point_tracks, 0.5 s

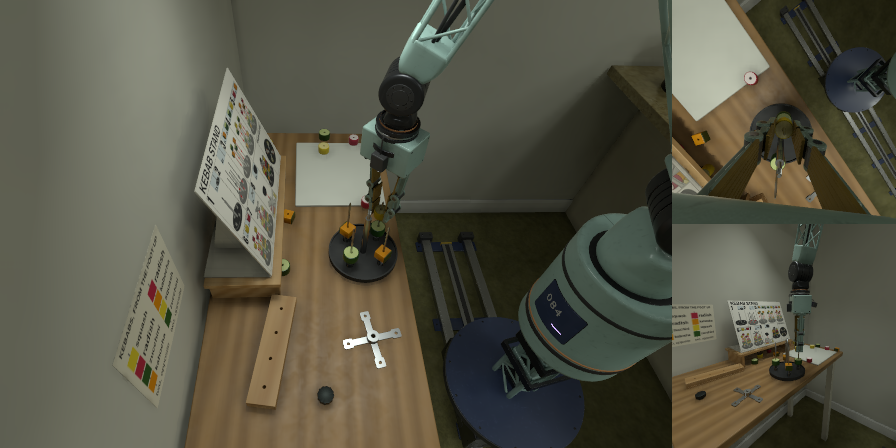R 114 -40 994, -4 64 77, 77 51 -39, 32. Base. Camera 874, 5 -64 -77
0: (387.5, 171.8, 0.902)
1: (372.4, 202.1, 1.004)
2: (389.2, 212.4, 0.984)
base: (0.000, 0.000, 0.000)

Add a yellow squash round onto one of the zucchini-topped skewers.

0: (385.0, 184.9, 0.934)
1: (367.7, 211.2, 1.040)
2: (389.6, 225.0, 1.013)
